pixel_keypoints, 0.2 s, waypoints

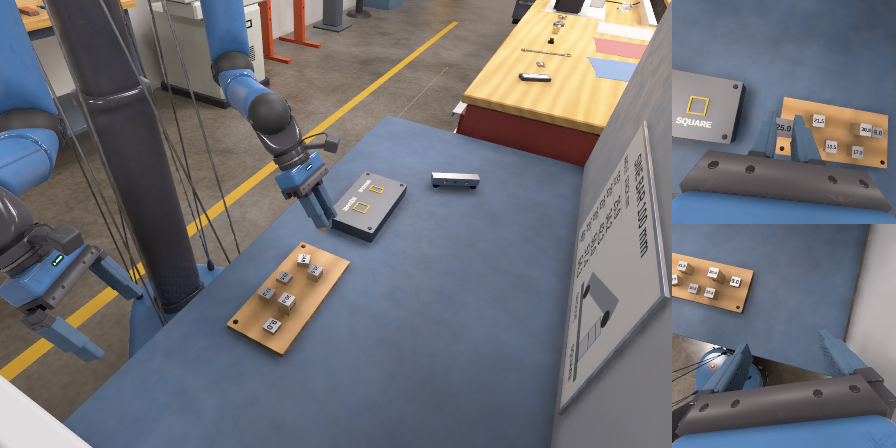R -307 130 544, 47 72 51, -8 61 -79, 94. L -22 -14 797, 44 82 36, -48 55 -68, 23. Base. Camera 614, 4 -76 -65

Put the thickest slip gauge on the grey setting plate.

R201551500 L476392541501472549504465529 B500500500
